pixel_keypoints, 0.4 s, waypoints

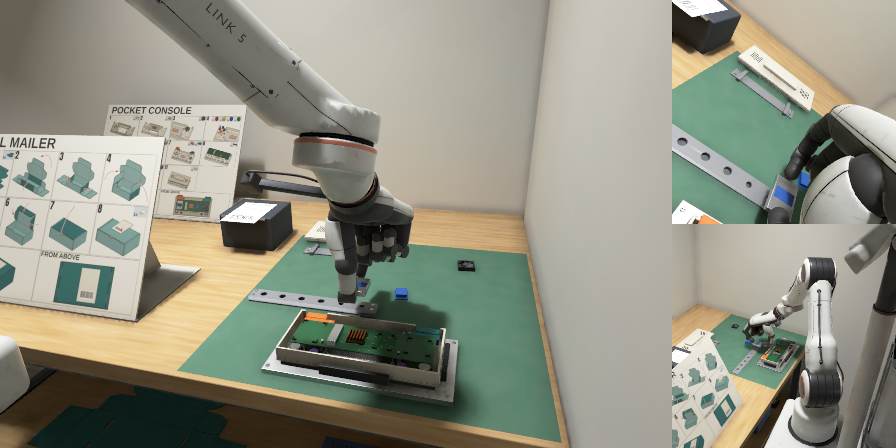R 33 96 707, 6 92 39, 29 -39 87, 21, tips 24 38 155, 24 96 157, 9 64 89, -14 60 80, -31 60 72. Base. Camera 1199, -4 -93 -36

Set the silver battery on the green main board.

R476515402477640415484625400t500508497i501492497m500499500r500500500l501500500 B500500500
